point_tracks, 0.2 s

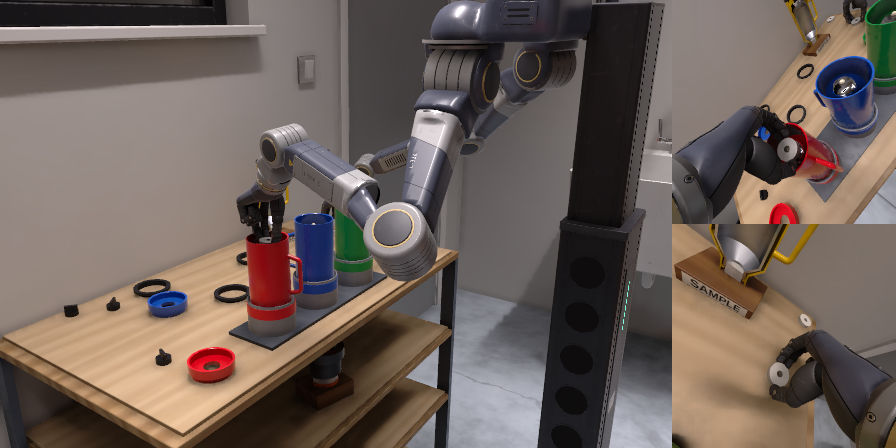R -5 19 1839, 1 95 31, -73 -21 65, 34, tips 15 19 125, 24 68 126, 6 67 126, -10 40 66, -21 39 60. L -135 27 1212, 1 95 32, 54 26 -80, 37, tips 15 -21 124, 23 -74 125, 7 -71 124, -10 -43 56, -22 -42 51. Base. Camera 615, -1 -95 -31
0: (333.0, 191.2, 1.802)
1: (340.0, 231.2, 1.822)
2: (327.1, 227.4, 1.857)
3: (0.015, 0.019, 0.125)
4: (0.024, 0.068, 0.126)
5: (0.006, 0.067, 0.126)
6: (-0.010, 0.040, 0.066)
7: (-0.021, 0.039, 0.060)
10: (264.8, 178.6, 1.173)
11: (274.1, 240.8, 1.189)
12: (261.4, 232.8, 1.235)
13: (0.015, -0.021, 0.124)
14: (0.023, -0.074, 0.125)
15: (0.007, -0.071, 0.124)
16: (-0.010, -0.043, 0.056)
17: (-0.022, -0.042, 0.051)
base: (0.000, 0.000, 0.000)

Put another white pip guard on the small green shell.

0: (333.0, 191.4, 1.802)
1: (337.9, 230.8, 1.827)
2: (329.0, 228.2, 1.851)
3: (0.016, 0.034, 0.122)
4: (0.023, 0.062, 0.124)
5: (0.006, 0.063, 0.124)
6: (-0.010, 0.040, 0.063)
7: (-0.021, 0.039, 0.057)
10: (264.7, 179.6, 1.174)
11: (275.7, 242.7, 1.184)
12: (260.1, 233.0, 1.240)
13: (0.016, -0.012, 0.124)
15: (0.007, -0.080, 0.125)
16: (-0.011, -0.043, 0.056)
